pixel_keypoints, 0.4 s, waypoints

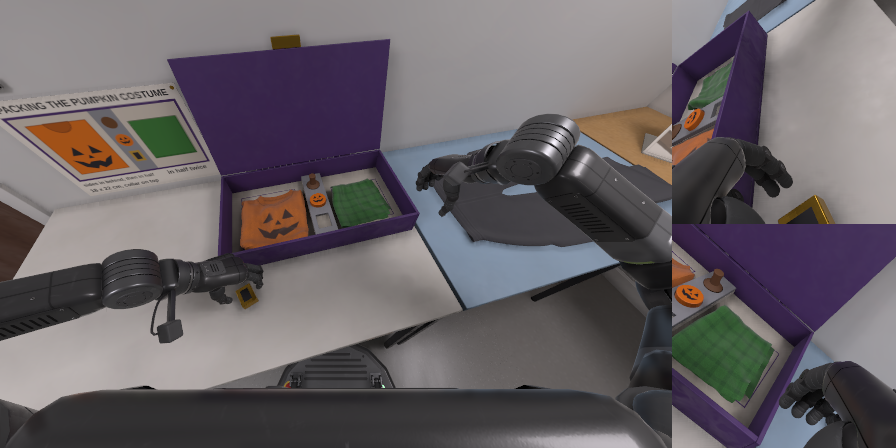R 222 -60 518, 0 59 81, -34 -76 55, 68, tips 15 6 124, 21 88 125, 4 88 126, -13 89 122, -28 91 109. L -223 160 536, 0 59 81, -82 47 -34, 56, tips 15 -12 125, 23 -83 125, 6 -83 125, -10 -40 66, -21 -39 60. Base. Head 0 52. Camera 1375, 0 -59 -81

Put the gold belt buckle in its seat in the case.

R616395500605478504585442497t500500501i500500500r500499500l500500500 L391574541396615537422591531t500499500i500502500m500502500r500500501l500500499 B500500500 E501500
